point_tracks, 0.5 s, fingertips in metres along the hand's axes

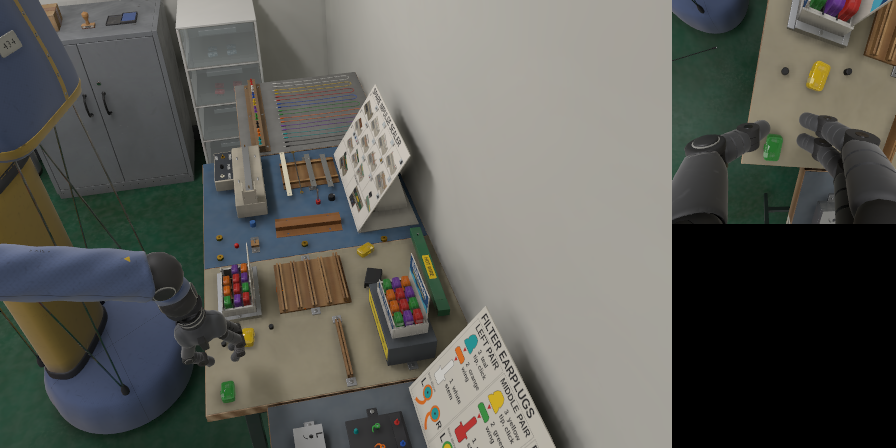R -270 306 1331, 17 61 77, 92 -37 9, 36, tips 0 -30 177, 15 29 178, -15 29 178. Base. Camera 1188, -3 -74 -67
0: (201.6, 330.2, 1.239)
1: (208.4, 358.7, 1.329)
2: (231.0, 349.2, 1.334)
3 thumb: (0.000, -0.030, 0.177)
4 index: (0.015, 0.029, 0.178)
5 middle: (-0.015, 0.029, 0.178)
base: (0.000, 0.000, 0.000)

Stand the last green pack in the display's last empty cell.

0: (211.4, 338.9, 1.238)
1: (210.3, 375.5, 1.310)
2: (233.3, 365.3, 1.327)
5 middle: (-0.015, 0.028, 0.178)
